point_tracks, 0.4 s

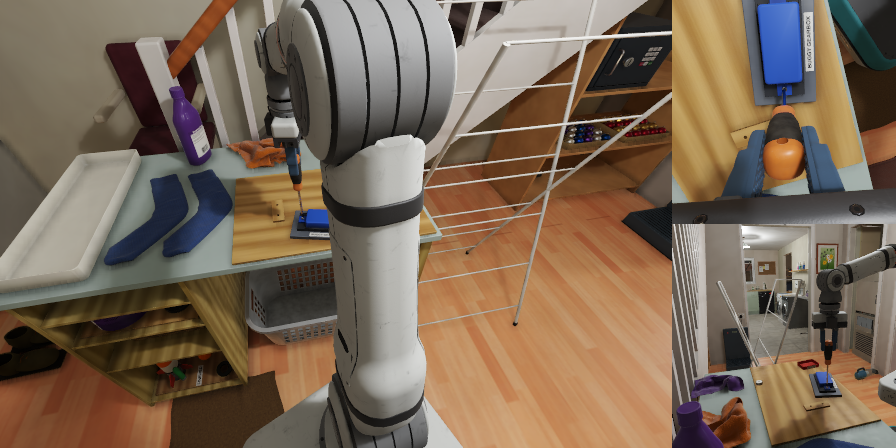R -91 -130 661, 2 72 70, -4 70 -71, 27. Camera 567, 0 -71 -70
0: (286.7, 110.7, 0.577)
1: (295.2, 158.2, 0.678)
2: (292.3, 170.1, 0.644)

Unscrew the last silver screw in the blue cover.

0: (288.7, 110.0, 0.578)
1: (302.2, 160.5, 0.669)
2: (288.1, 166.4, 0.653)
